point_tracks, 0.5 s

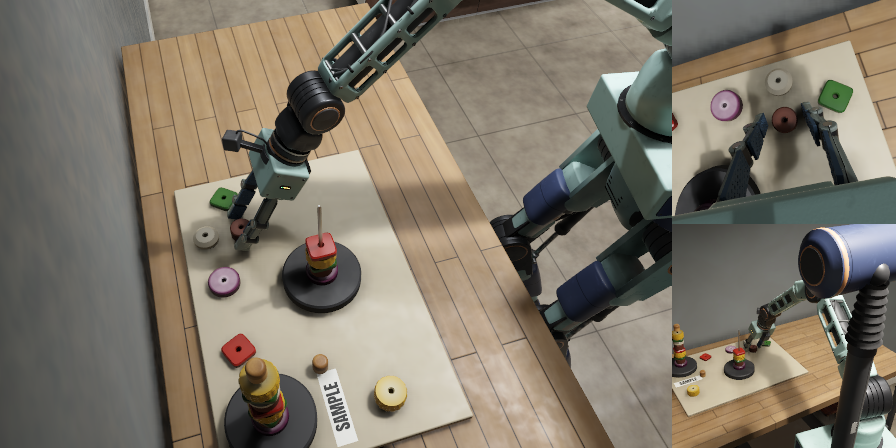R -162 1 984, -48 62 63, -28 -78 55, 56. Base. Camera 844, 0 -58 -82
0: (268.8, 177.3, 0.908)
1: (245.0, 241.7, 0.963)
2: (236.4, 206.7, 1.005)
base: (0.000, 0.000, 0.000)

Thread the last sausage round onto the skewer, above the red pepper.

0: (268.7, 177.4, 0.908)
1: (243.5, 236.2, 0.969)
2: (237.5, 212.1, 0.998)
